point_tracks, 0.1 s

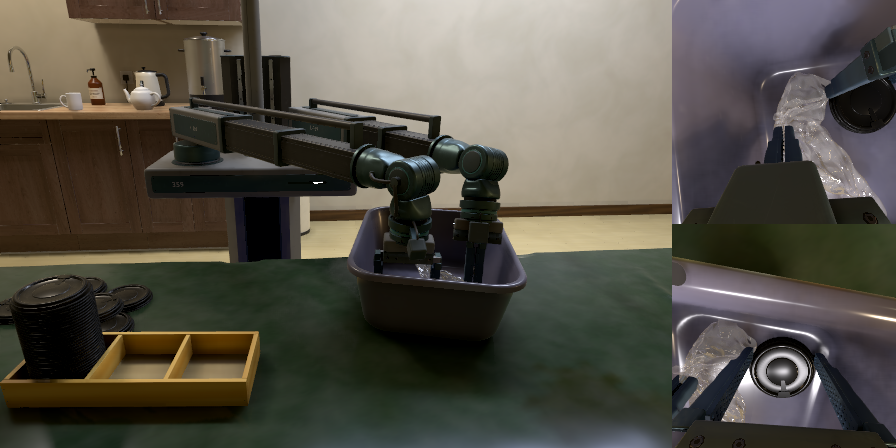R 119 151 758, 0 94 35, -99 -4 11, 80. L 245 130 782, -8 100 4, -97 -9 23, 2. Camera 426, 1 -94 -35
0: (407.1, 246.1, 0.716)
1: (432.0, 310.6, 0.753)
2: (374.5, 307.0, 0.764)
10: (476.4, 228.8, 0.778)
11: (464.0, 294.0, 0.784)
12: (476.5, 295.5, 0.779)

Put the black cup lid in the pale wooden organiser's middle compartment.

0: (407.0, 246.2, 0.716)
1: (431.0, 310.6, 0.753)
2: (375.2, 307.2, 0.763)
10: (473.7, 229.4, 0.776)
11: (456.9, 294.0, 0.786)
12: (477.5, 296.6, 0.778)
